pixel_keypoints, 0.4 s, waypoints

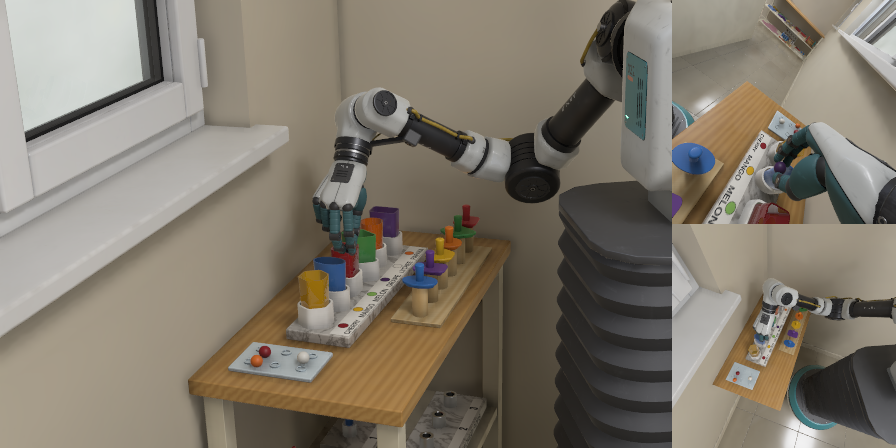R 23 33 1865, 4 94 35, -38 34 -86, 12, tips 14 33 125, 24 59 126, 7 61 125, -9 41 60, -21 40 54. Base. Camera 809, -5 -94 -34

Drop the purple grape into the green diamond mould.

R519403552523496548520501554t501508498i499495498m500497499r500500500l500500500 B500500500
